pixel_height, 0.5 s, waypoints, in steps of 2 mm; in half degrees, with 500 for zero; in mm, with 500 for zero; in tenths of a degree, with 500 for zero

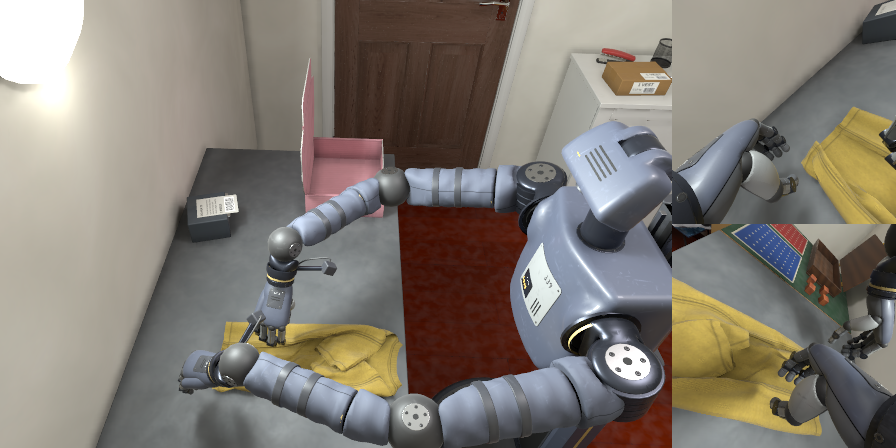R -112 1008 675, -1 99 16, -23 15 -96, 32, tips 15 23 124, 21 70 125, 4 71 125, -13 71 122, -28 73 109. L -247 992 545, 2 99 15, 94 3 -33, 35, tips 15 -22 124, 21 -72 125, 4 -72 125, -13 -72 122, -28 -74 109. Base. Camera 1879, 1 70 71, 100 -1 0

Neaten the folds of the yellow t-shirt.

R258314439480566494503t500498500i500502500m500501500r500501500l500501500 L218372435500505497501t500500500i500500500m500500500r500500500l500500500
